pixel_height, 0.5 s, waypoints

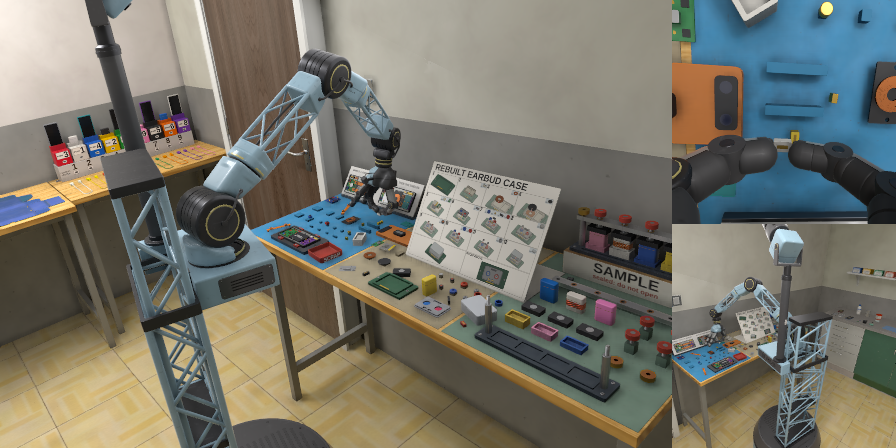R 63 797 1847, -17 98 -6, -63 -6 77, 8, tips 0 -18 158, 30 116 164, 0 14 160, -30 116 164. Camera 851, -5 41 91, 99 12 0

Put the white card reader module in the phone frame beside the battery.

R324220064499501500498t500501499i500500499m500497499r500500499
